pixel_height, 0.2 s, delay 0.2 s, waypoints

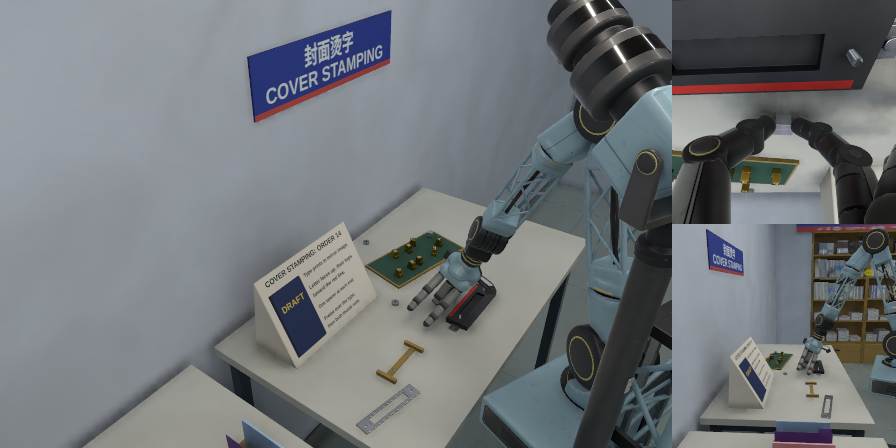R 287 1041 1252, -30 92 26, -68 -2 -73, 16, tips 0 -21 176, 30 124 157, 0 18 179, -30 124 157. Base. Camera 1067, -1 53 85, 100 2 0

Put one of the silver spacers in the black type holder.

R442295025501500501484t500504498i500497503m500493496r500497503 B500500500
